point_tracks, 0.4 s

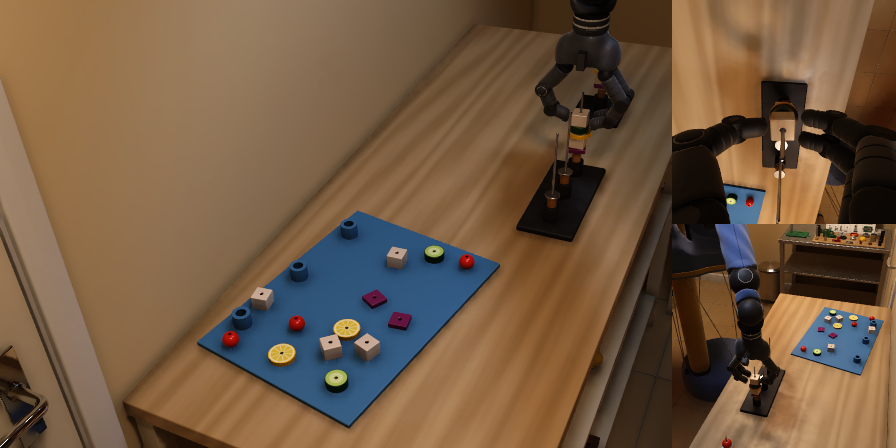R 447 -188 1526, 8 81 58, 88 22 -43, 38, tips 0 -31 159, 15 29 160, -15 29 160. Base. Camera 897, -8 -81 -58
0: (586.0, 59.2, 1.457)
1: (563.9, 117.3, 1.539)
2: (595.7, 122.6, 1.514)
3: (0.000, -0.031, 0.159)
4: (0.015, 0.029, 0.160)
5: (-0.015, 0.029, 0.160)
base: (0.000, 0.000, 0.000)

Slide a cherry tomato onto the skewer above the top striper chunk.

0: (587.8, 37.4, 1.432)
1: (566.6, 97.8, 1.513)
2: (596.1, 102.5, 1.490)
3: (0.000, -0.028, 0.159)
4: (0.015, 0.027, 0.160)
5: (-0.015, 0.027, 0.160)
